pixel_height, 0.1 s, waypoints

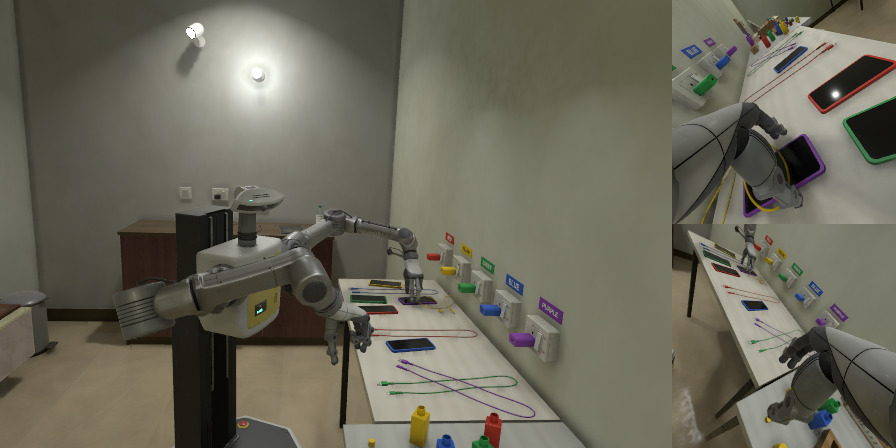R 46 487 967, 7 100 6, 76 -9 64, 66, tips 12 10 134, 26 91 136, 7 92 135, -11 43 71. L 343 656 1839, 0 100 -2, -19 2 98, 90, tips 10 2 134, 25 -103 137, 6 -105 135, -11 -43 72. Base. Camera 690, 1 19 98, 100 -4 0

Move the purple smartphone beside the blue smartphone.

R346350203500500500499i500499500m500501500r500500499 L409297017500499500499t500501499i501496498m500501500r500500500 B500500499
